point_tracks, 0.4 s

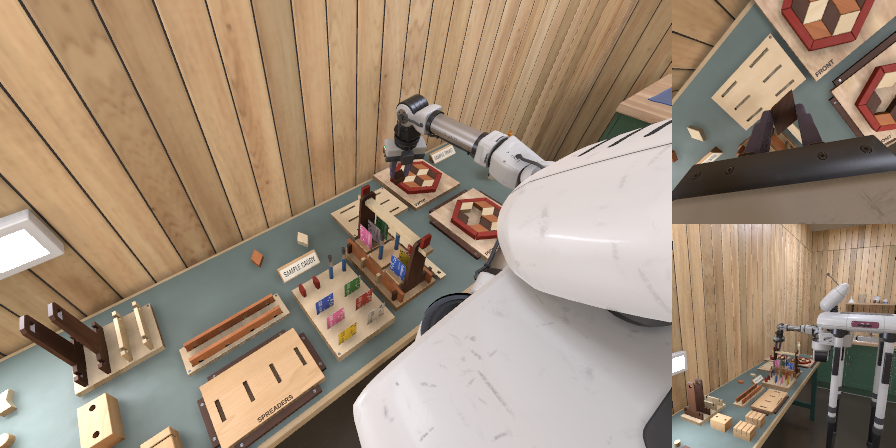R 195 -159 993, 1 56 83, 99 -10 5, 33. Base. Camera 809, -4 -69 -72
0: (404.6, 141.7, 0.893)
1: (389.8, 172.4, 0.991)
2: (406.6, 170.7, 0.994)
base: (0.000, 0.000, 0.000)

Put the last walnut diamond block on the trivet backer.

0: (448.9, 143.8, 0.915)
1: (430.9, 174.7, 1.010)
2: (442.8, 171.4, 1.019)
